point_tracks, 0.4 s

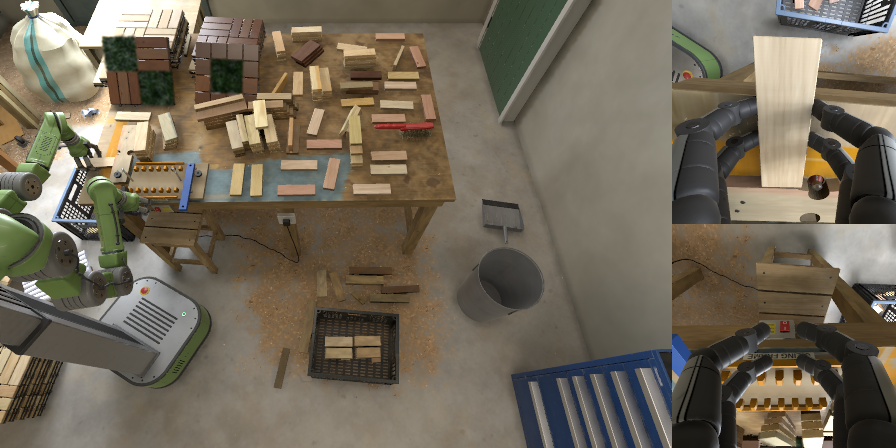R -781 -59 1439, -2 21 98, -100 2 -3, 23, tips 18 -20 147, 18 19 147, -18 20 147, -18 -20 147. L -1078 -273 1604, -2 45 89, -8 -89 45, 43, tips 19 30 146, 18 -29 146, -18 -30 146, -18 30 146. Base. Camera 2091, 2 -45 -89
0: (122.7, 200.1, 1.321)
1: (144.8, 208.1, 1.439)
2: (133.8, 208.3, 1.438)
3: (0.018, -0.020, 0.147)
4: (0.018, 0.019, 0.147)
5: (-0.018, 0.020, 0.147)
6: (-0.018, -0.020, 0.147)
10: (76.1, 144.3, 1.497)
11: (94.5, 155.9, 1.619)
12: (91.3, 167.5, 1.590)
13: (0.019, 0.030, 0.146)
14: (0.018, -0.029, 0.146)
15: (-0.018, -0.030, 0.146)
16: (-0.018, 0.030, 0.146)
base: (0.000, 0.000, 0.000)

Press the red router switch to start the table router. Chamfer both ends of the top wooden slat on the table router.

0: (119.6, 197.0, 1.302)
1: (142.3, 205.4, 1.420)
2: (131.1, 205.6, 1.419)
4: (0.018, 0.020, 0.147)
10: (77.0, 142.4, 1.502)
11: (94.9, 155.6, 1.620)
12: (92.6, 164.3, 1.598)
13: (0.019, 0.002, 0.135)
14: (0.018, 0.008, 0.130)
15: (-0.018, 0.009, 0.129)
16: (-0.018, -0.009, 0.129)
